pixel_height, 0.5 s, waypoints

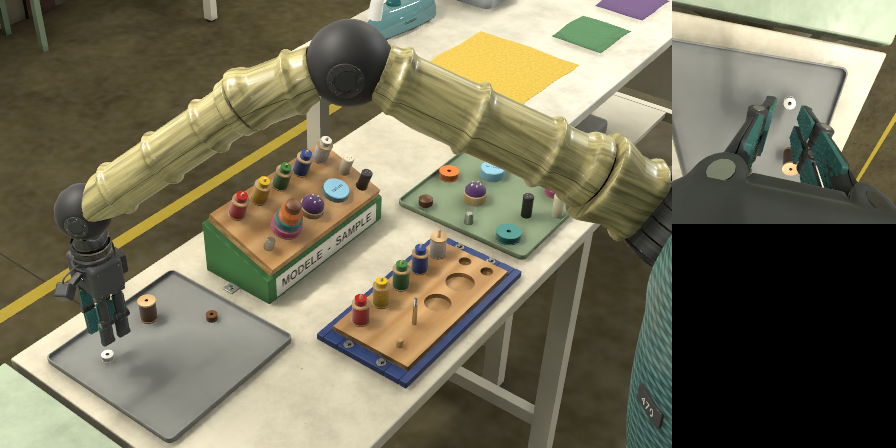R -380 1120 1225, 2 100 0, -70 1 72, 30. Base. Camera 1204, 0 60 80, 100 0 0

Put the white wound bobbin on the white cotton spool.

R101329071500501501500 B500500500
